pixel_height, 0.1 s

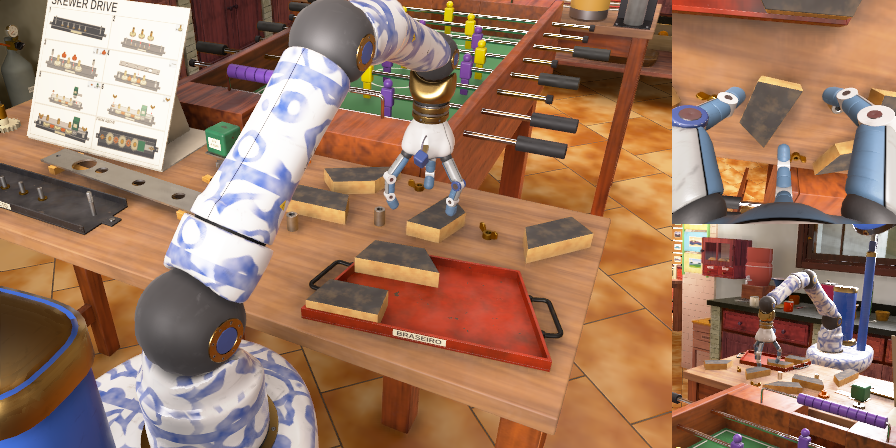R 149 555 960, 0 100 -2, -71 1 71, 96, tips 0 -56 147, 49 28 147, -49 28 146. Base. Camera 627, -1 54 84, 100 1 0

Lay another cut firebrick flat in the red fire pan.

R423196072500500500501t500500500i501500500m500500500 B518490500
